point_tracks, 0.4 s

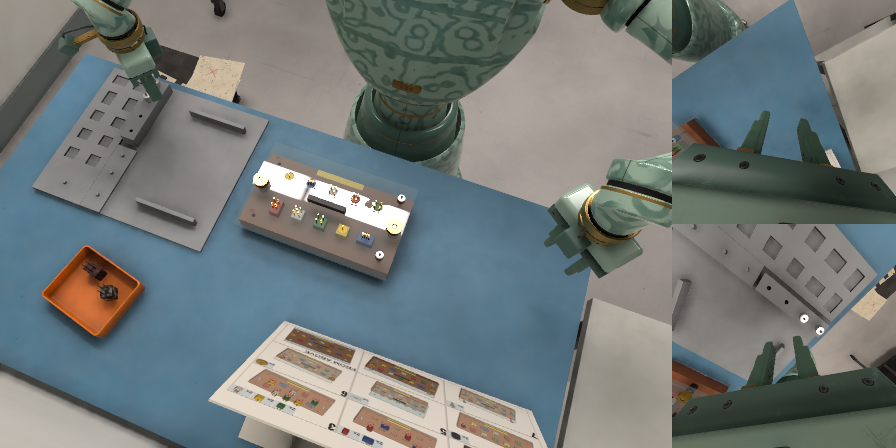R -336 -249 914, 2 40 92, -49 -80 35, 26. L 338 44 746, 1 38 93, 47 82 -34, 40. Base. Camera 1671, -1 -39 -92
0: (124.1, 38.0, 0.804)
1: (155.2, 95.4, 0.906)
2: (146.2, 77.6, 0.923)
10: (601.4, 222.1, 0.634)
11: (575.2, 269.9, 0.735)
12: (550.2, 236.3, 0.756)
base: (0.000, 0.000, 0.000)

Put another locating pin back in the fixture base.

0: (113.5, 38.7, 0.837)
1: (144.3, 93.3, 0.940)
2: (135.8, 75.7, 0.956)
10: (601.3, 222.2, 0.635)
11: (575.1, 269.9, 0.735)
12: (550.2, 236.4, 0.756)
